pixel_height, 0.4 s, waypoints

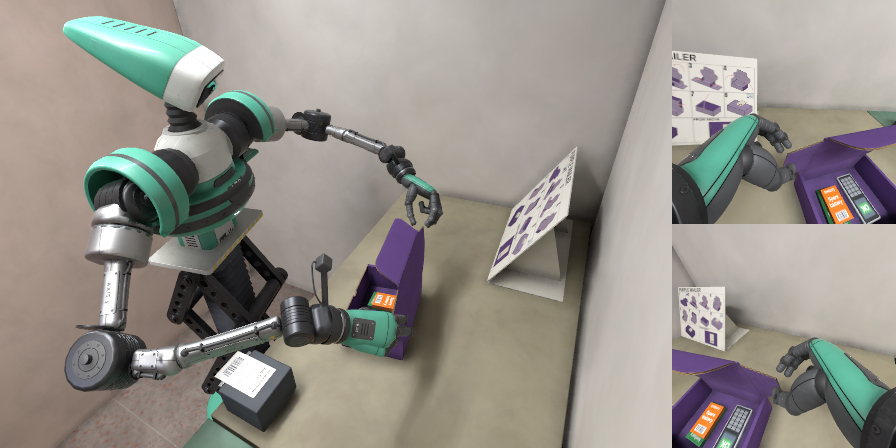R 44 593 534, 28 72 64, 93 -5 -36, 23, tips 16 29 123, 23 66 125, 6 67 124, -10 40 65, -21 39 59. L 170 589 874, -21 72 -66, -94 5 35, 23, tips 15 -29 123, 23 -66 125, 6 -67 125, -10 -40 66, -21 -39 59. Base. Camera 792, -6 55 83, 99 10 0

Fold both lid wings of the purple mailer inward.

R390319181501502503487t501513497i499492498m500494498r500500499l500500499 L420229186501500504487t501488497i499507498m500506498r500499498l500500499 B500500500
